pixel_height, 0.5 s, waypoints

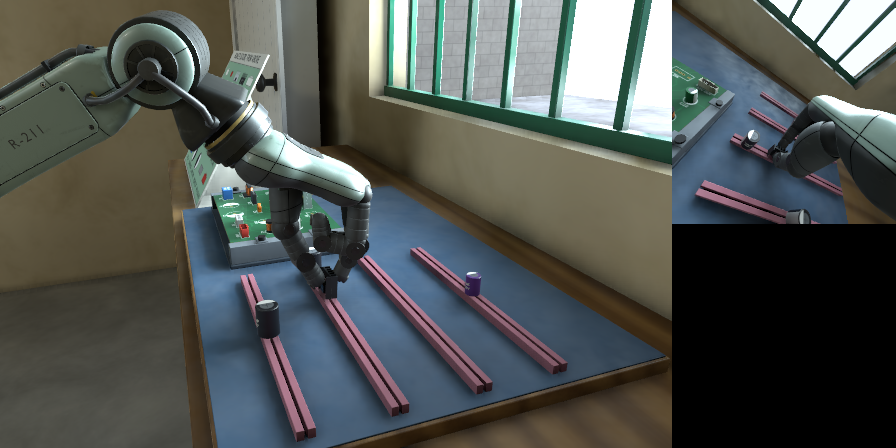R -14 234 487, 7 100 2, 97 -7 22, 0, tips 20 43 148, 21 71 150, 8 52 81, -13 48 72. Base. Camera 291, -1 35 94, 100 2 0

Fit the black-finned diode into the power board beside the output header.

R323223099501500499501t501505499i501495499m500500497r500502498
